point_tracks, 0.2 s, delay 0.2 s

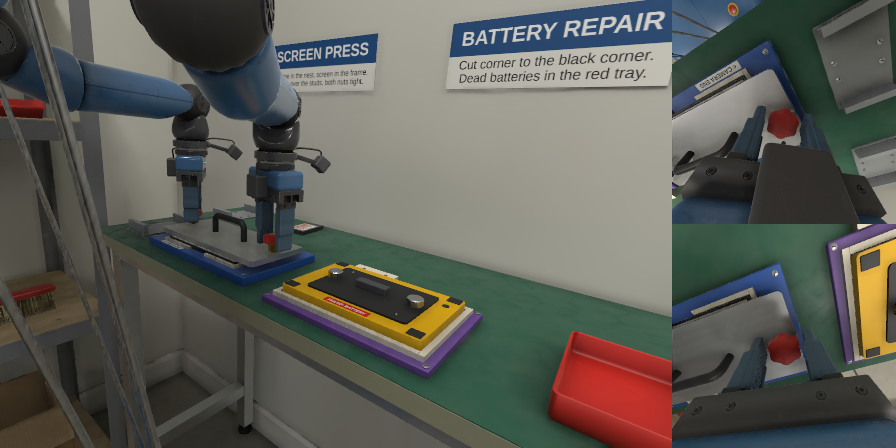R -108 27 648, -6 97 24, 68 22 -70, 46. L -305 -24 796, -7 97 24, -25 -25 94, 46. Base. Camera 244, 6 -97 -24
0: (274.5, 169.4, 0.619)
1: (262.5, 234.2, 0.671)
2: (284.0, 243.6, 0.624)
10: (190.6, 155.0, 0.768)
11: (193.8, 208.6, 0.827)
12: (190.3, 215.4, 0.765)
base: (0.000, 0.000, 0.000)

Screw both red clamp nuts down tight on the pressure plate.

0: (274.7, 169.0, 0.619)
1: (268.7, 236.6, 0.657)
2: (277.3, 240.3, 0.638)
10: (190.7, 155.2, 0.768)
11: (192.9, 210.7, 0.809)
12: (191.5, 213.4, 0.784)
